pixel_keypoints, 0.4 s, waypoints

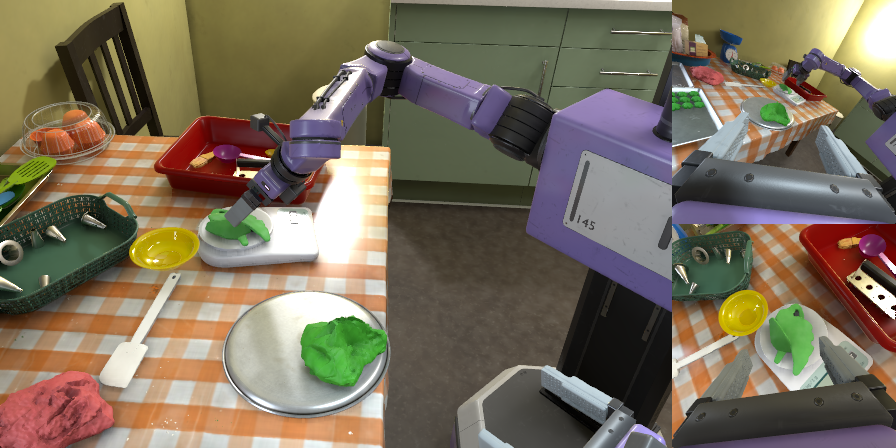R -150 -38 1067, -57 44 69, 48 -51 72, 94. L 195 196 624, -62 -34 70, 75 -51 42, 94. Camera 712, 1 -81 -58

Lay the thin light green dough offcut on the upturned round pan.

R441410511388483514430437513 L796876500
